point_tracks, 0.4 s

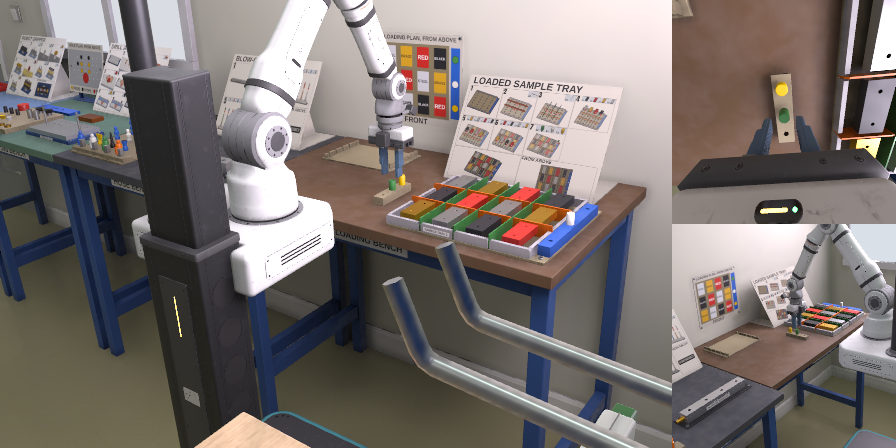R 146 -139 1812, 6 91 40, 77 21 -60, 34. Base. Camera 673, -6 -92 -40
0: (389.3, 125.5, 1.764)
1: (382.5, 168.3, 1.828)
2: (399.2, 171.6, 1.796)
base: (0.000, 0.000, 0.000)

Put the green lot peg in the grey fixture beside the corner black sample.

0: (389.9, 137.2, 1.777)
1: (383.1, 179.3, 1.841)
2: (399.8, 182.7, 1.809)
